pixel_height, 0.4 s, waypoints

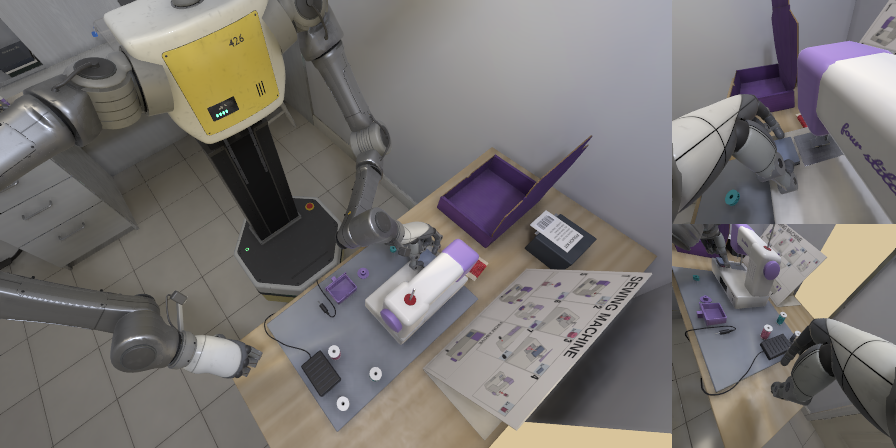R -257 736 111, 4 99 13, 96 0 -28, 17, tips 15 27 134, 16 74 135, 6 47 80, -11 43 71. L 191 813 355, 33 87 -35, -74 1 -67, 23, tips 15 -21 122, 17 -75 124, 7 -47 72, -11 -45 65. Base. Camera 901, -7 86 50, 100 8 0

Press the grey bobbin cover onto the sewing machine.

R245351165t500500500i500500500m500500500r500500500 L427258081500501500485t500497500i500503499m500500501r500499499 B500500500
